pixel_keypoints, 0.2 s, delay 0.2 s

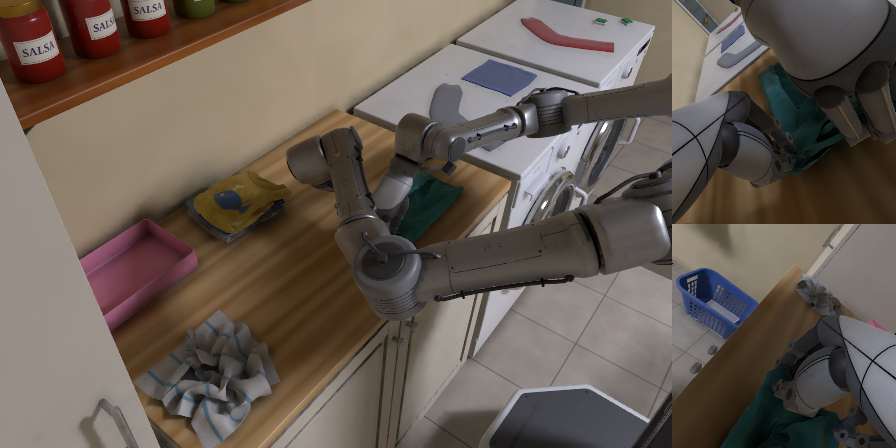R 112 31 1242, -1 76 65, -63 50 -60, 0, tips 18 48 131, 26 61 135, 6 59 134, -11 56 132. L 28 -15 1292, -1 76 65, -63 50 -60, 0, tips 19 -51 131, 26 -63 136, 5 -60 135, -11 -55 131. Base. Camera 915, 0 -75 -67

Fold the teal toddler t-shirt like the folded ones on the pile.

R559437497557502496551508495t503527485i495479490m500492496r500501500 L517409497512479496518473496t503472484i495525489m500511494r500500500 B500500500
